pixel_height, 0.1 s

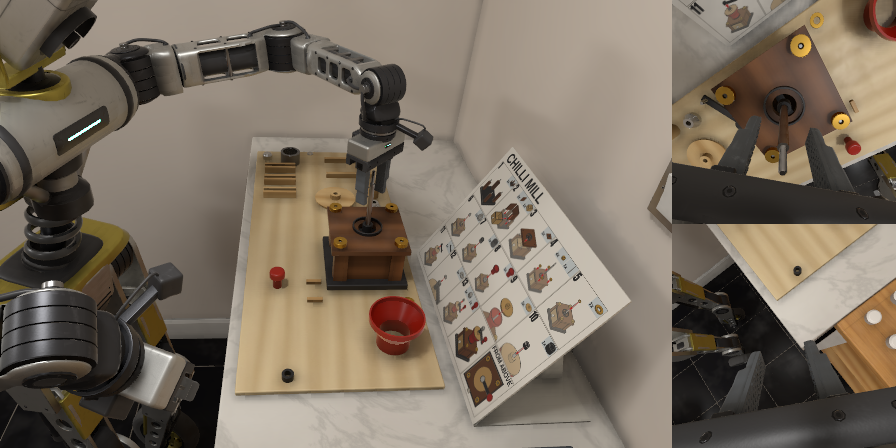R -158 486 361, 18 86 47, 93 0 -36, 42. L 97 516 824, 1 100 1, -65 1 -76, 47. Camera 706, 3 58 81, 100 -6 0

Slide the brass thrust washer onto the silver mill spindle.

R167381220 L371186201500500500505
